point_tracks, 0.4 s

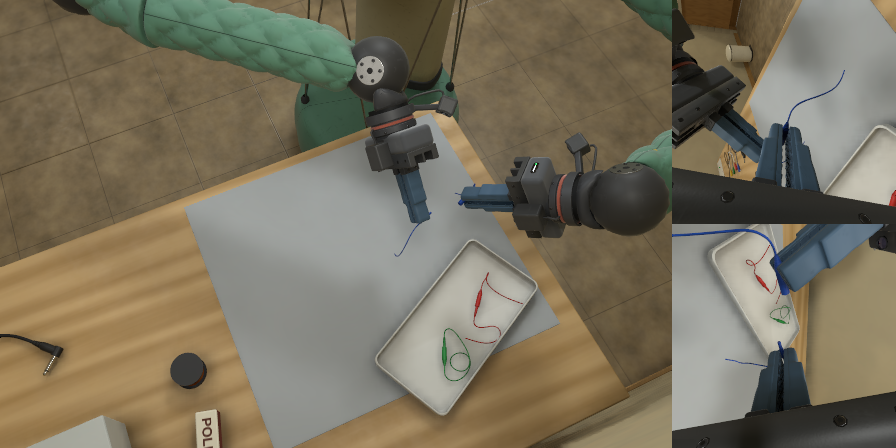R 118 -15 864, 30 94 18, 40 4 -91, 3. L 196 -38 870, -77 -4 64, 46 67 59, 6. Camera 914, -1 -43 -90
0: (394.0, 131.1, 0.843)
1: (413.5, 212.1, 0.875)
2: (421.9, 212.6, 0.854)
10: (555.2, 197.7, 0.793)
11: (474.4, 202.9, 0.878)
12: (468.7, 190.5, 0.863)

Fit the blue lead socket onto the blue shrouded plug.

0: (400.0, 125.1, 0.848)
1: (423.4, 205.9, 0.872)
2: (430.7, 205.4, 0.853)
10: (542.4, 198.7, 0.795)
11: (461.7, 198.6, 0.877)
12: (457.8, 188.4, 0.865)
